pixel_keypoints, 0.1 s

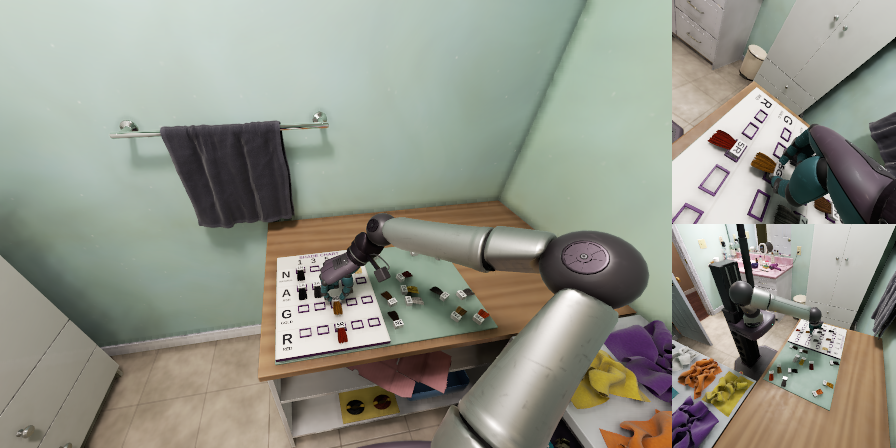R -1 197 706, 0 79 61, -99 10 -13, 9, tips 15 29 124, 15 62 125, 7 45 63, -10 43 56, -22 42 51. Base. Camera 640, 0 -79 -61

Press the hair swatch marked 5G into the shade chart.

R499563503502608502495609504t501515496i502485495m500499501r500500500l500500501
